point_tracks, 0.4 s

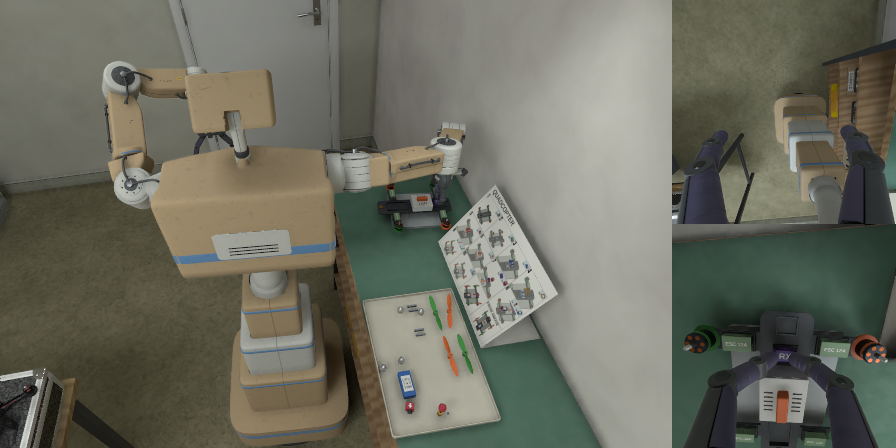R 385 -96 1709, 2 65 76, 8 76 -65, 12, tips 0 -15 145, 0 13 146. L -406 -235 1560, 1 66 75, 99 -8 6, 126, tips 0 75 146, 0 -74 147. Base. Camera 1293, -1 -66 -75
0: (442.4, 174.2, 1.618)
1: (436.2, 194.5, 1.719)
2: (438.1, 200.5, 1.699)
3: (0.000, -0.015, 0.145)
4: (0.000, 0.013, 0.146)
10: (209.2, 126.0, 1.470)
11: (238.3, 153.0, 1.564)
12: (195.3, 156.2, 1.556)
13: (0.000, 0.075, 0.146)
14: (0.000, -0.074, 0.147)
base: (0.000, 0.000, 0.000)

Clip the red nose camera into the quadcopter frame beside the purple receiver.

0: (442.1, 169.6, 1.581)
1: (435.6, 189.8, 1.685)
2: (438.1, 197.5, 1.659)
3: (0.000, -0.019, 0.146)
4: (0.000, 0.018, 0.146)
10: (209.1, 126.0, 1.470)
11: (238.1, 153.1, 1.565)
12: (195.2, 156.2, 1.556)
